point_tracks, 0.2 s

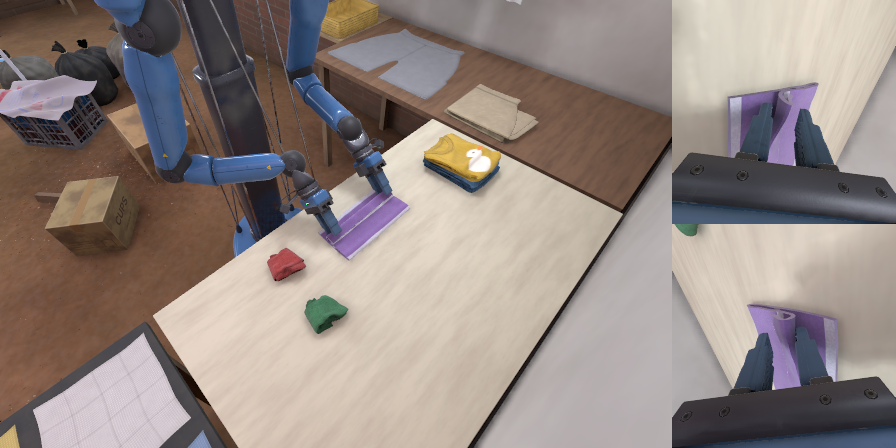R -8 18 986, 51 83 23, -48 5 88, 28. L 154 -107 1081, 50 83 23, 47 -5 -88, 28. Base. Camera 1566, -2 -62 -78
0: (311.0, 194.5, 0.959)
1: (336.2, 228.9, 0.965)
2: (328.5, 229.4, 1.008)
10: (364.8, 157.2, 1.054)
11: (387.3, 188.9, 1.060)
12: (378.4, 190.9, 1.102)
base: (0.000, 0.000, 0.000)

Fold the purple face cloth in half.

0: (311.7, 194.1, 0.955)
1: (336.9, 228.9, 0.963)
2: (328.6, 229.1, 1.007)
10: (365.3, 156.9, 1.050)
11: (387.7, 189.0, 1.057)
12: (378.1, 190.7, 1.102)
